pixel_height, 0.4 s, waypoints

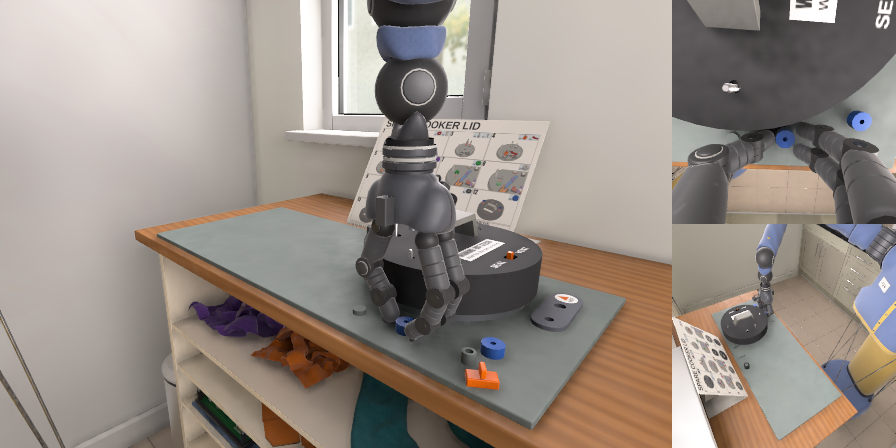R 84 246 463, 2 100 -1, 70 -2 -72, 25, tips 0 -24 176, 15 24 177, -15 23 177. Base. Camera 278, 0 27 96, 100 1 0

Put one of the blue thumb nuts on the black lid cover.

R405312032500500500491t500505501i500495501m500495501 B500500500
